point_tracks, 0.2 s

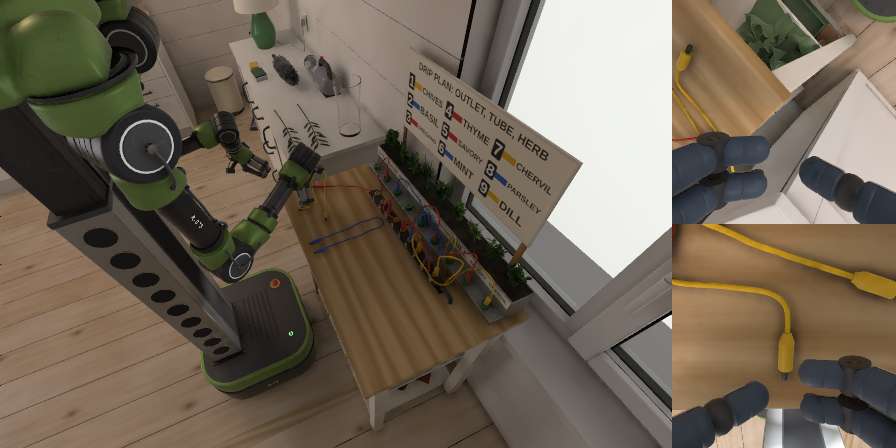R -117 -82 1128, 3 66 75, 45 66 -60, 17, tips 0 -17 129, 12 17 131, -12 16 131. L -265 -177 1180, 57 55 61, -71 -4 70, 17, tips 0 18 130, 12 -17 130, -12 -17 130. Base. Camera 1608, -9 -64 -77
0: (297.7, 172.6, 1.038)
1: (299.6, 196.2, 1.139)
2: (303.7, 202.7, 1.117)
3: (0.000, -0.017, 0.129)
4: (0.012, 0.017, 0.131)
5: (-0.012, 0.016, 0.131)
10: (238.0, 152.3, 1.106)
11: (259.8, 175.0, 1.193)
12: (265.5, 174.4, 1.167)
13: (0.000, 0.018, 0.130)
14: (0.012, -0.017, 0.130)
15: (-0.012, -0.017, 0.130)
base: (0.000, 0.000, 0.000)

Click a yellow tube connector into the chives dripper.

0: (300.9, 177.2, 1.052)
1: (303.0, 199.6, 1.154)
2: (306.0, 206.5, 1.131)
4: (0.012, 0.016, 0.131)
5: (-0.012, 0.017, 0.130)
10: (238.0, 152.3, 1.106)
11: (259.8, 175.0, 1.193)
12: (265.5, 174.4, 1.166)
13: (0.000, 0.018, 0.129)
